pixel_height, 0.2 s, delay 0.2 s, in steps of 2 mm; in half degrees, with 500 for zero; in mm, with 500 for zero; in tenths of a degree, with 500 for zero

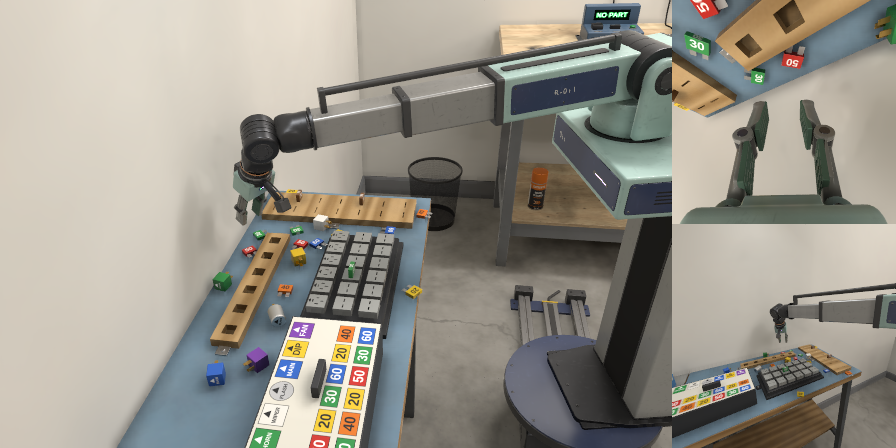R -233 656 1074, -26 91 32, -69 6 -72, 33. Base. Camera 1588, -3 54 84, 100 6 0

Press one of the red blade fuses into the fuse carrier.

R244231436482527494505 B500500500
